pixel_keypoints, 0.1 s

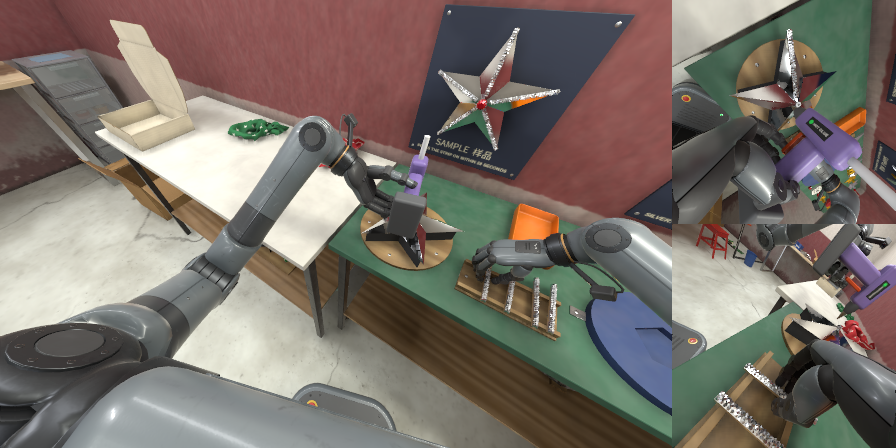R 374 130 546, -1 66 75, -88 -36 31, 15, tips 16 31 123, 25 63 125, 6 62 124, -14 64 121. L 151 -66 477, 92 27 -28, -6 -62 -78, 38, tips 17 -22 124, 27 -87 125, 6 -67 125, -14 -67 121. Base. Camera 1344, 0 -66 -75

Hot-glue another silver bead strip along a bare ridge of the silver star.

R682535502657582503646575499t500504500i500495500m500496500r500495500 L517435502571442515568463490t501487497i502507500m500512496r500500500 B500500500
